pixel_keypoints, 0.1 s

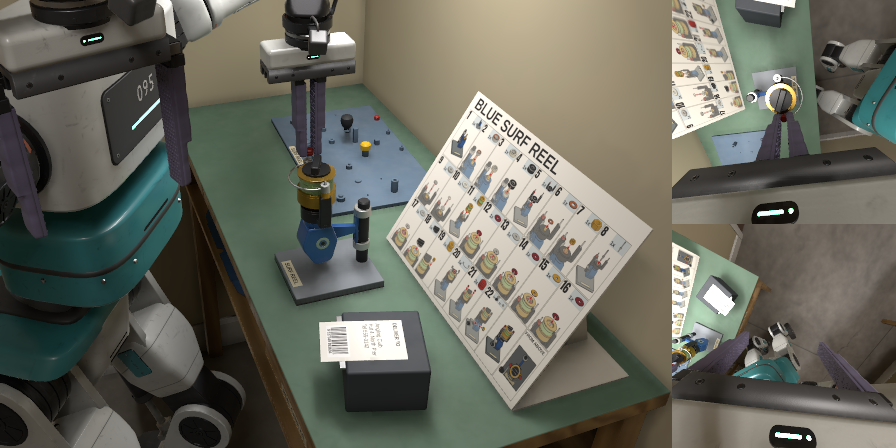R -204 -28 660, -1 82 57, -78 35 -52, 128. L -42 -120 1115, -1 83 56, -94 18 -28, 12. Base. Camera 757, 1 -83 -56

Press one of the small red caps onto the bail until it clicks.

R252267501 L470272503465382504478380501 B500500500
